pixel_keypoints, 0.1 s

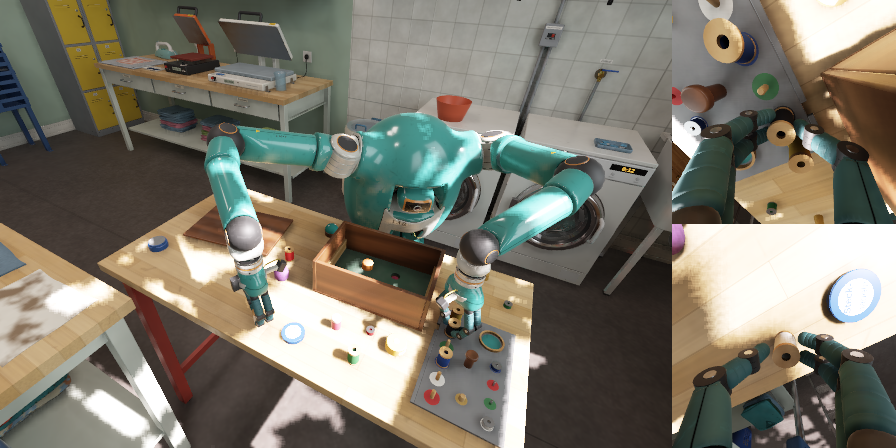R -188 213 801, -1 82 57, 59 46 -66, 31, tips 0 -24 146, 12 23 147, -12 23 147. L 277 239 786, -2 82 57, -51 -49 70, 19, tips 0 18 145, 12 -17 146, -12 -19 146. Base. Camera 679, 3 -81 -58

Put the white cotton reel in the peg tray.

R415575500416619503427641497t500500500i500500500m500500500 L627595500611643493619654506t500491497i500507498m500509497 B500500500
